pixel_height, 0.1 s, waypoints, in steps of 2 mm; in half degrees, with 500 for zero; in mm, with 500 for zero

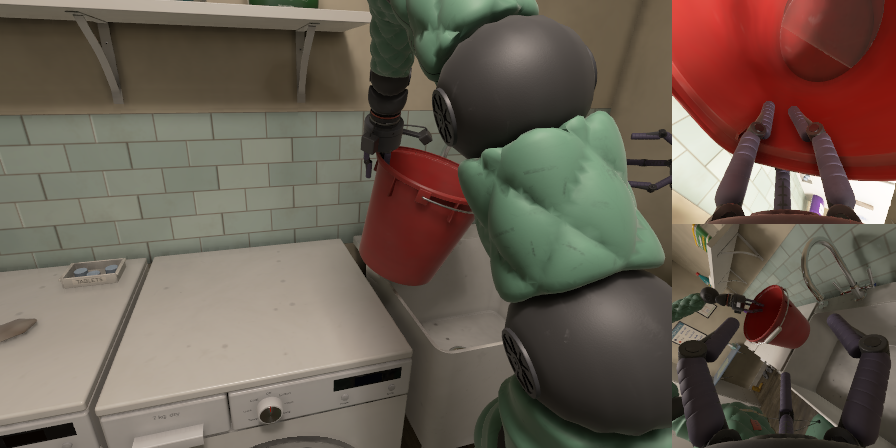R 641 178 805, -89 7 45, 46 23 86, 102. L 103 230 855, 0 91 42, 40 39 -83, 27. Camera 1393, 1 39 92, 100 -2 0

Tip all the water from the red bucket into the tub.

R622160608500500500500 L386161595503508516473
